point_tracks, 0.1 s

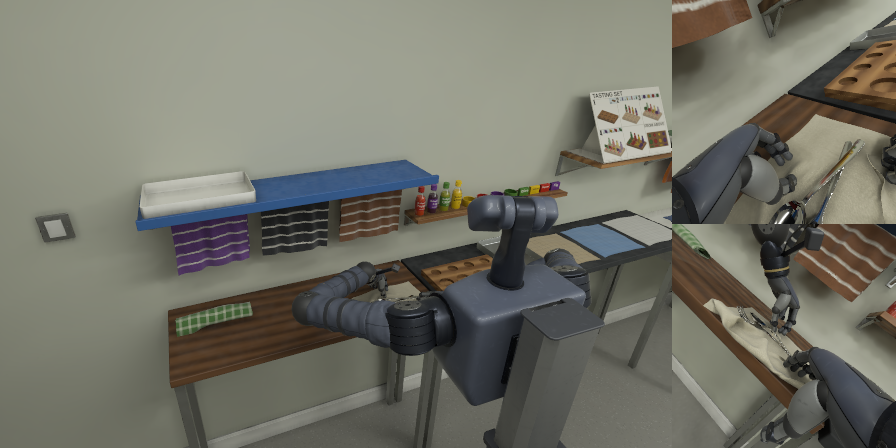R 333 329 1499, -26 70 67, -58 -66 47, 91, tips 15 -4 124, 21 100 125, 4 102 125, -13 99 121, -28 98 106. L 185 260 1583, 33 80 50, -7 54 -84, 19, tips 15 -30 124, 24 -64 126, 6 -64 125, -10 -40 66, -22 -39 59. Base. Camera 1816, -1 -89 -45
0: (440.9, 294.3, 1.419)
1: (437.3, 325.4, 1.473)
2: (416.4, 302.0, 1.525)
3: (0.015, -0.004, 0.124)
4: (0.021, 0.100, 0.125)
5: (0.004, 0.102, 0.125)
6: (-0.013, 0.099, 0.121)
7: (-0.028, 0.098, 0.106)
10: (374.3, 267.3, 1.523)
11: (383.2, 294.3, 1.566)
12: (383.0, 287.3, 1.599)
13: (0.015, -0.030, 0.124)
14: (0.024, -0.064, 0.126)
15: (0.006, -0.064, 0.125)
16: (-0.010, -0.040, 0.066)
17: (-0.022, -0.039, 0.059)
base: (0.000, 0.000, 0.000)

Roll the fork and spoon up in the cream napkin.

0: (442.6, 296.8, 1.415)
1: (437.9, 326.6, 1.471)
2: (419.6, 306.5, 1.517)
4: (0.020, 0.096, 0.126)
5: (0.004, 0.095, 0.125)
6: (-0.013, 0.098, 0.122)
10: (374.5, 268.5, 1.525)
11: (383.4, 296.0, 1.566)
12: (383.1, 288.1, 1.603)
13: (0.013, -0.024, 0.125)
16: (-0.011, -0.040, 0.066)
17: (-0.021, -0.039, 0.059)
